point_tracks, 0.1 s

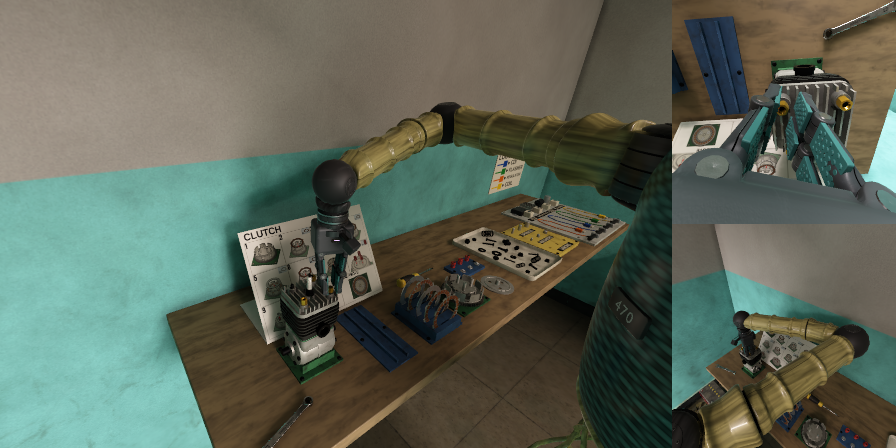R -14 128 707, -5 91 42, -96 8 -27, 18. Base. Camera 642, 4 -91 -41
0: (331.0, 232.3, 0.657)
1: (336.9, 279.3, 0.712)
2: (320.6, 281.4, 0.702)
base: (0.000, 0.000, 0.000)

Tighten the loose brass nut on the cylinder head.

0: (331.0, 231.8, 0.657)
1: (335.2, 277.1, 0.719)
2: (322.3, 283.0, 0.695)
